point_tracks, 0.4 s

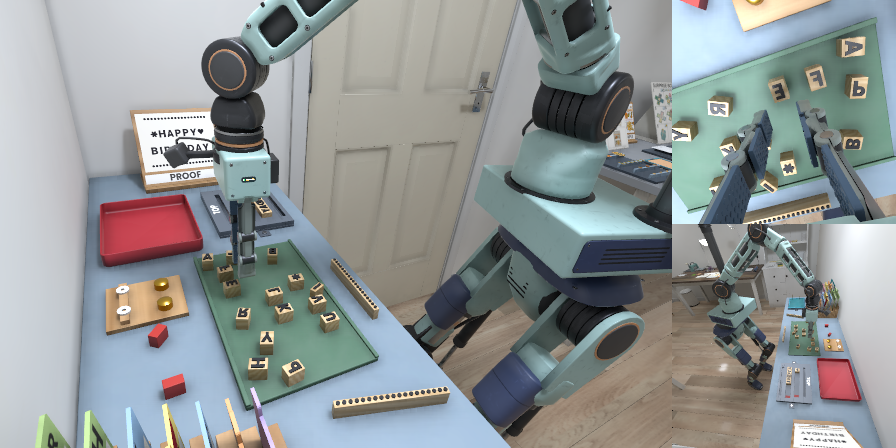R -146 53 602, -9 87 48, -42 -47 78, 30. Base. Camera 427, 9 -87 -48
0: (240.1, 186.5, 0.544)
1: (246.2, 265.3, 0.583)
2: (238.9, 248.1, 0.621)
base: (0.000, 0.000, 0.000)

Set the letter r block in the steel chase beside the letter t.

0: (234.9, 216.2, 0.489)
1: (235.8, 301.9, 0.525)
2: (241.0, 279.4, 0.568)
